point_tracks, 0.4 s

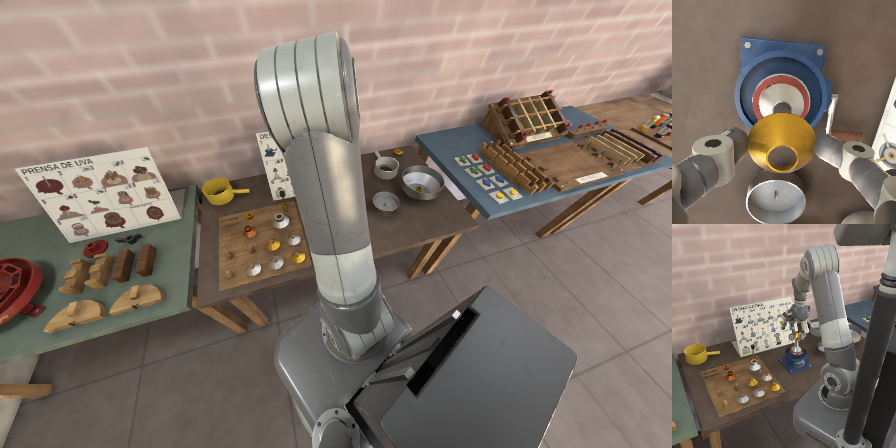R 12 -139 837, -1 57 82, -34 -77 53, 51, tips 0 -40 176, 30 95 176, 0 34 178, -30 97 176. Base. Camera 793, 0 -59 -80
0: (339.0, 160.1, 0.739)
1: (341.6, 192.4, 0.819)
2: (335.0, 179.5, 0.856)
3: (0.000, -0.040, 0.176)
4: (0.030, 0.095, 0.176)
5: (0.000, 0.034, 0.178)
6: (-0.030, 0.097, 0.176)
base: (0.000, 0.000, 0.000)

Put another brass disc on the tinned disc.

0: (338.6, 166.5, 0.762)
1: (340.5, 196.0, 0.845)
2: (335.4, 185.9, 0.875)
3: (0.000, -0.034, 0.175)
5: (0.000, 0.025, 0.176)
6: (-0.030, 0.098, 0.176)
